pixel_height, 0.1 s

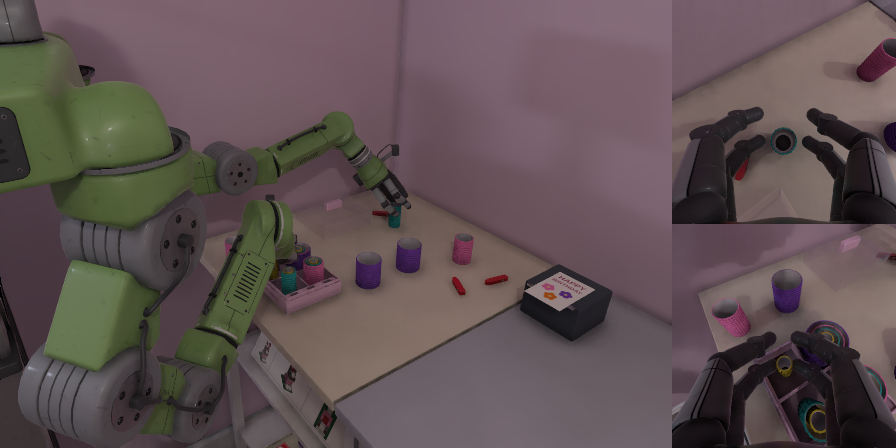R -131 581 954, -7 67 74, 100 0 9, 15, tips 18 -15 147, 18 16 147, -18 16 147, -18 -16 147. L 169 587 1215, 64 76 0, 0 0 -100, 47, tips 18 32 146, 18 -31 146, -18 -30 146, -18 31 146. Base. Camera 654, 0 47 88, 100 -1 0

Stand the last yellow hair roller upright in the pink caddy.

R272252072500500500501t500500500i500500500m500495499r500506498 L399202067500500500501t500500500i500498501m500498501r500502501 B500500500
